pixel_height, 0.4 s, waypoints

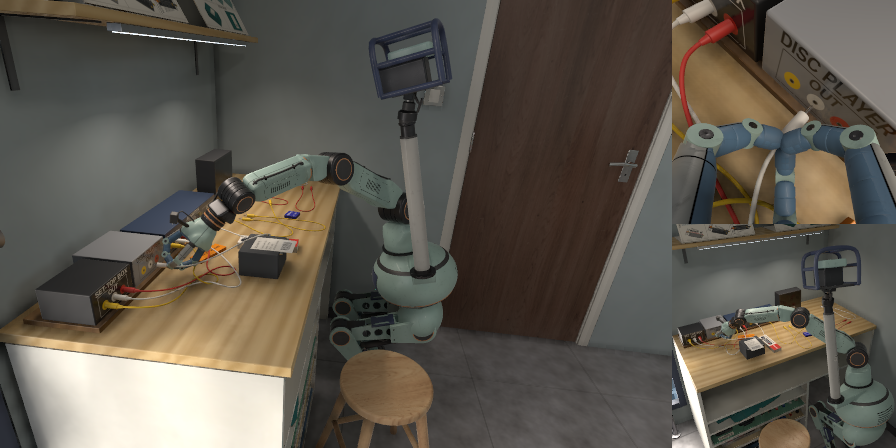R -395 526 900, -64 70 -32, -27 18 95, 0, tips 0 -9 133, 4 3 130, -8 6 133. Base. Camera 569, 3 39 92, 100 -7 0

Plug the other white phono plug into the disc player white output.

R165265042500500499499t500514489i487492488m518488483 B499500500
